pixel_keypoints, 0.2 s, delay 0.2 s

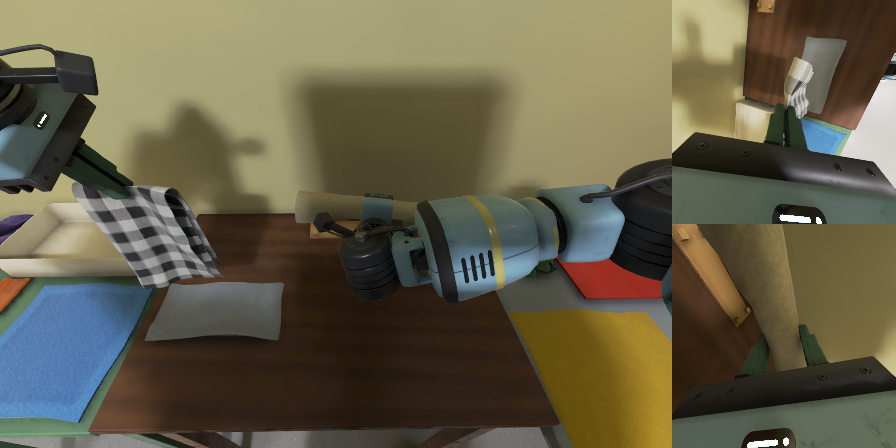R 84 -28 547, 19 -39 90, 4 -91 -41, 41. L -279 -48 348, 13 43 89, -1 90 -43, 4. Base. Head 0 45. Camera 1338, 0 -71 -70

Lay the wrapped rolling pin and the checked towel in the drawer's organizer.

R522537507531488479534455456 L167332500280453503284434497 B500500500
